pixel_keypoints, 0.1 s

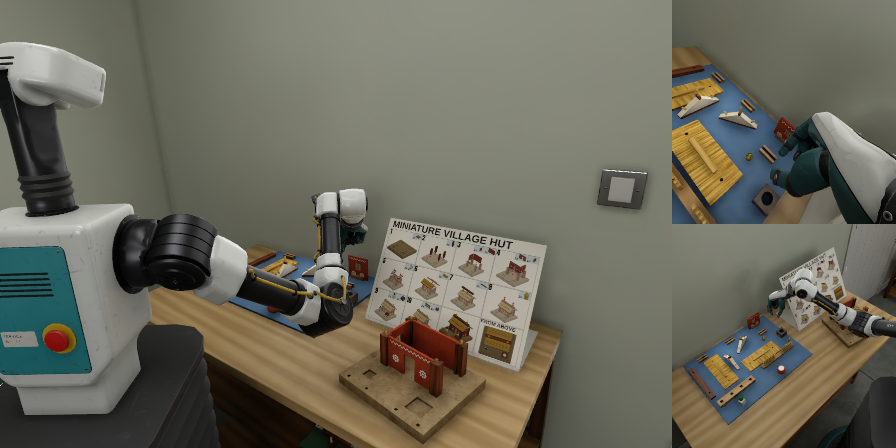R 18 78 1261, -21 89 42, 27 -36 89, 9, tips 15 30 125, 16 64 126, 6 44 74, -10 40 66, -21 39 59. Base. Camera 665, -5 -94 -33

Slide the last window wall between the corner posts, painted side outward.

R514484500504539503506535497t500500500i499500500m500500500r500500500l500500499 B509484547
